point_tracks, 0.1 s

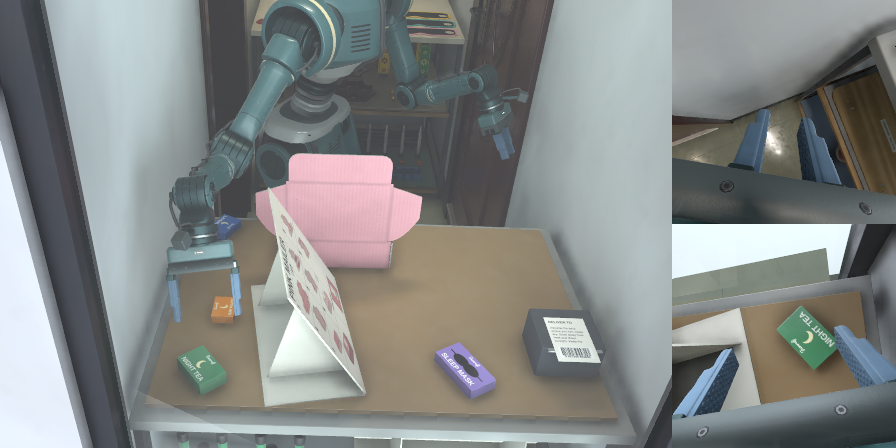R -226 154 1204, 10 99 4, -99 11 -7, 93. L 459 -193 1837, 37 89 27, -55 45 -70, 28. Base. Camera 1769, 4 -82 -57
0: (199.0, 242.7, 1.199)
1: (238.9, 306.9, 1.208)
2: (174.2, 314.2, 1.200)
10: (492.2, 109.3, 1.804)
11: (502.8, 154.4, 1.820)
12: (509.5, 147.6, 1.854)
base: (0.000, 0.000, 0.000)

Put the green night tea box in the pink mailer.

0: (194.5, 266.1, 1.202)
1: (233.1, 329.2, 1.223)
2: (168.3, 337.0, 1.202)
